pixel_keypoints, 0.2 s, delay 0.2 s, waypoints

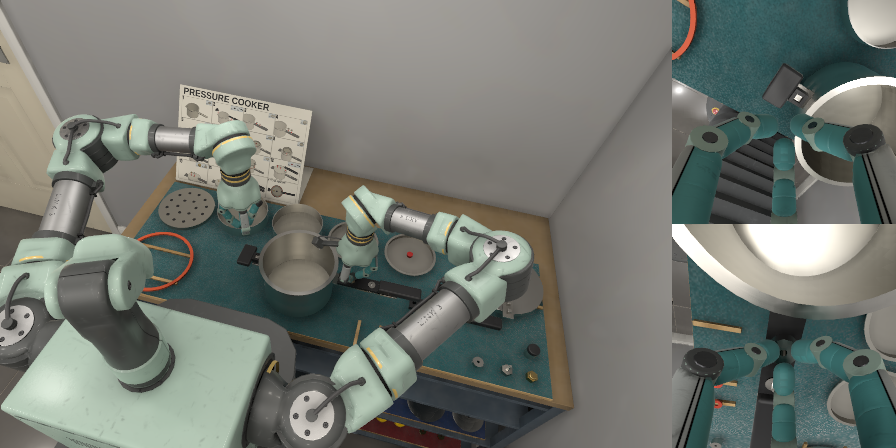R 41 122 1005, -7 64 76, 53 -62 57, 12, tips 0 -13 145, 12 8 145, -12 7 145. L -217 0 963, -7 65 76, 66 -54 52, 13, tips 0 15 147, 12 -7 146, -12 -7 146. Base. Camera 976, 7 -64 -76

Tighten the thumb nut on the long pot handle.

R521531502511574510520574493t500508497i488491493m512493493 L402444500414492502401505498t500499499i500500500m500500500 B500500500
